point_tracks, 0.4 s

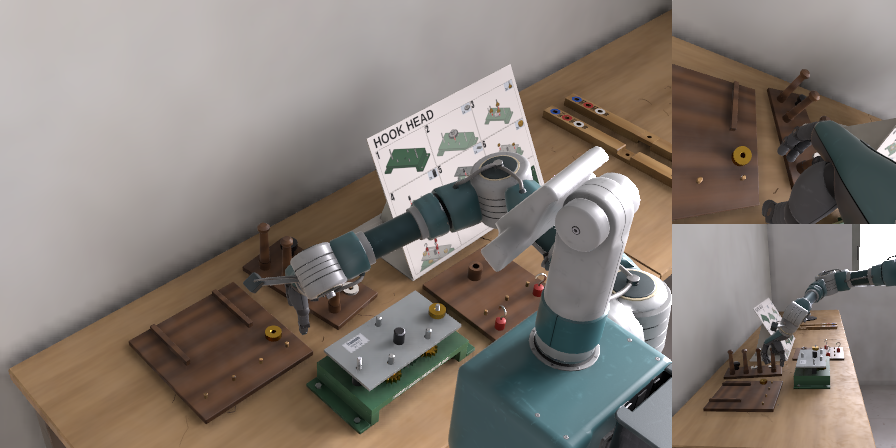R -64 157 1676, -1 76 64, -19 -63 75, 56, tips 15 11 124, 24 82 125, 6 82 125, -10 40 66, -21 39 59. Base. Camera 1300, 2 -76 -65
0: (297.9, 261.9, 1.599)
1: (302.5, 327.3, 1.648)
2: (295.4, 297.1, 1.705)
3: (0.015, 0.011, 0.124)
4: (0.024, 0.082, 0.125)
5: (0.006, 0.082, 0.125)
6: (-0.010, 0.040, 0.066)
7: (-0.021, 0.039, 0.059)
base: (0.000, 0.000, 0.000)

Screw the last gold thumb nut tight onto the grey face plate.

0: (271.1, 272.8, 1.633)
1: (277.8, 336.0, 1.684)
2: (268.1, 306.7, 1.739)
5: (0.007, 0.082, 0.125)
